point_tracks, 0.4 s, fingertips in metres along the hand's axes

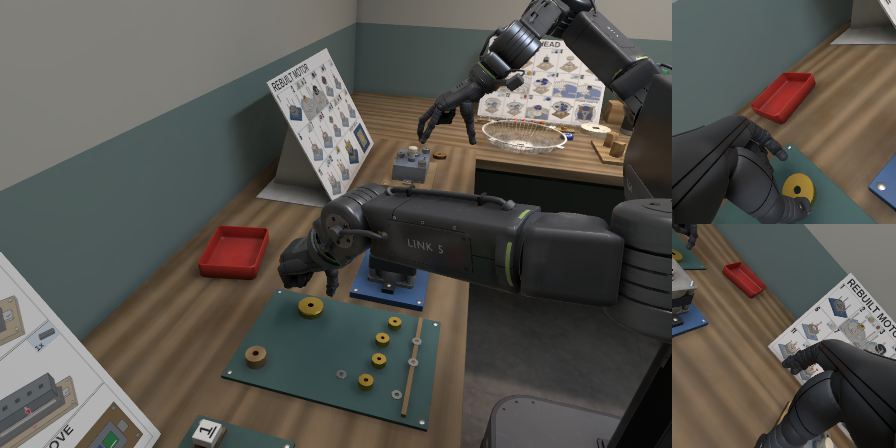R 224 -171 901, -2 86 51, -99 -7 8, 81, tips 13 -11 103, 20 88 105, 6 90 105, -8 34 56, -18 33 50. L -34 90 677, 9 74 66, 86 27 -43, 28, tips 13 -11 104, 13 -68 106, 6 -36 62, -8 -34 56, -18 -33 49. Base. Camera 482, 2 -86 -51
0: (455.8, 76.5, 0.839)
1: (471.9, 139.1, 0.897)
2: (421.2, 136.4, 0.905)
3 thumb: (0.013, -0.011, 0.103)
4 index: (0.020, 0.088, 0.105)
5 middle: (0.006, 0.090, 0.105)
6 ring: (-0.008, 0.034, 0.056)
7 little: (-0.018, 0.033, 0.050)
10: (301.2, 224.1, 0.597)
11: (326.4, 288.3, 0.666)
12: (299.4, 277.8, 0.687)
13 thumb: (0.013, -0.011, 0.104)
14 index: (0.013, -0.068, 0.106)
15 middle: (0.006, -0.036, 0.062)
16 ring: (-0.008, -0.034, 0.056)
17 little: (-0.018, -0.033, 0.049)
base: (0.000, 0.000, 0.000)

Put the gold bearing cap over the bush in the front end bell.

0: (455.8, 76.4, 0.839)
1: (472.0, 139.0, 0.897)
2: (421.2, 136.4, 0.905)
4 index: (0.020, 0.089, 0.104)
7 little: (-0.018, 0.033, 0.049)
10: (297.7, 233.6, 0.601)
11: (322.0, 296.9, 0.670)
12: (295.3, 286.3, 0.690)
14 index: (0.013, -0.067, 0.105)
16 ring: (-0.008, -0.034, 0.055)
